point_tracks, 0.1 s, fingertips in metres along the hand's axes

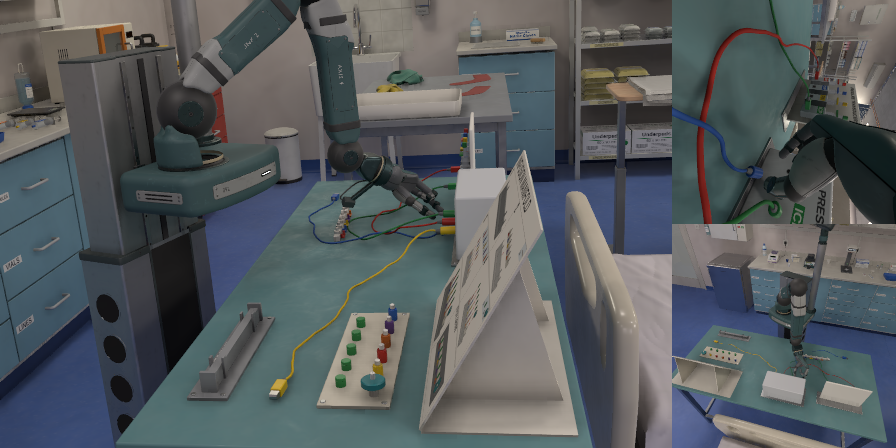R 213 -29 1762, 74 66 -17, 44 -27 86, 20, tips 16 22 124, 15 70 125, 7 44 74. Base. Camera 554, -8 -95 -29
0: (392.1, 174.0, 1.782)
1: (430.4, 212.3, 1.745)
2: (436.5, 207.5, 1.779)
3 thumb: (0.016, 0.022, 0.124)
4 index: (0.015, 0.070, 0.125)
5 middle: (0.007, 0.044, 0.074)
base: (0.000, 0.000, 0.000)

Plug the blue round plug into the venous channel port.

0: (392.2, 175.0, 1.783)
1: (430.5, 213.2, 1.746)
2: (436.5, 208.4, 1.780)
5 middle: (0.007, 0.044, 0.073)
